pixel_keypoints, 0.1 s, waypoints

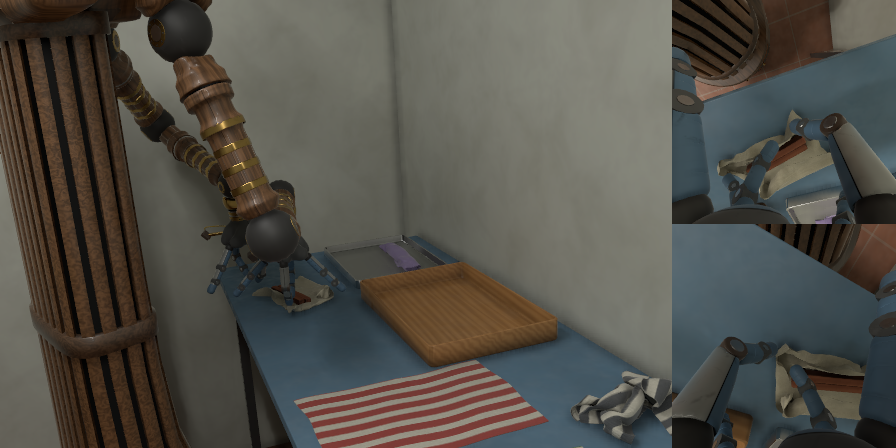R -126 196 1884, 8 96 26, 4 -26 96, 32, tips 0 -26 179, 146 0 158, 0 26 179, -144 0 160. L -244 150 2018, 16 93 32, -69 -12 71, 30, tips 0 25 179, 145 0 159, 0 -25 179, -145 0 158. Base. Camera 725, -8 -96 -26

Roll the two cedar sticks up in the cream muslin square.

R449547501452614500456602504t500500500i500500500m500501501r498500498 L408518500410573502423578498t500501500i502500498m500500500r499500499 B500500500
